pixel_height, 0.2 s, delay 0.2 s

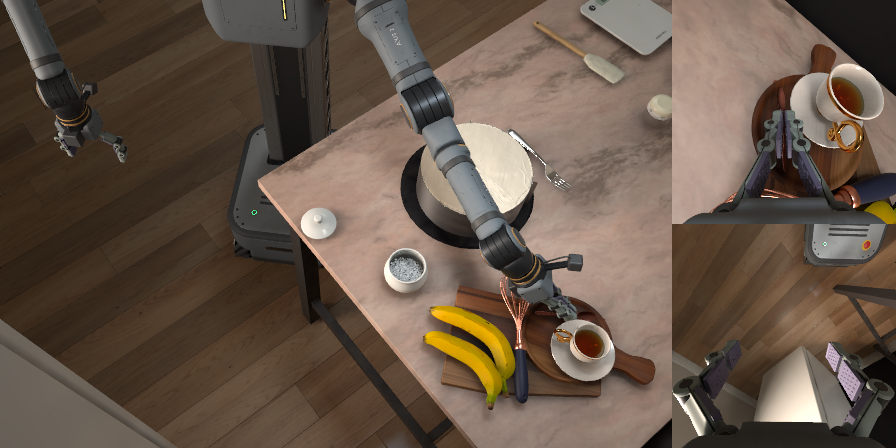R -543 1192 813, 0 100 0, 99 0 -14, 106. L 442 1195 443, 67 69 -27, -16 -23 -96, 2. Camera 1245, -1 88 47, 100 1 0

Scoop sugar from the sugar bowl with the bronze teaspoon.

R098155053500500500501 L568307058500500500501
